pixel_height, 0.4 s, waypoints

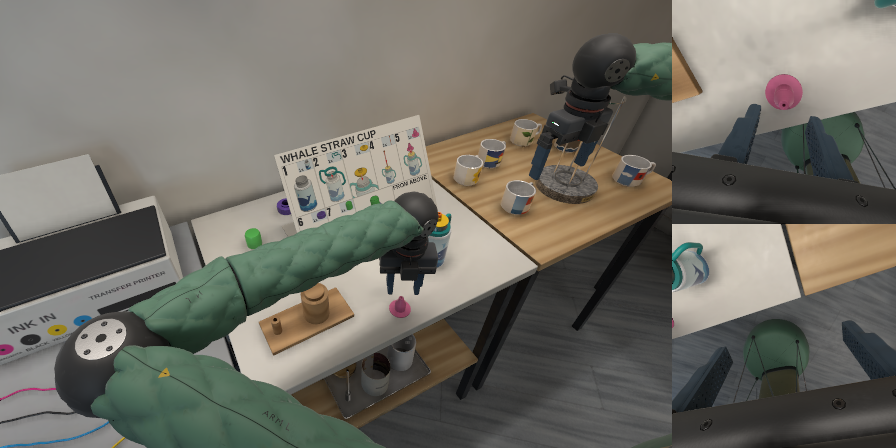R 446 449 662, 0 100 0, 93 0 37, 110. L 127 664 524, 0 100 0, 100 0 -3, 46. Base. Camera 744, -2 67 74, 100 3 0

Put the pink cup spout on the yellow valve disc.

R558165296500500500500 L400303018 B500500500
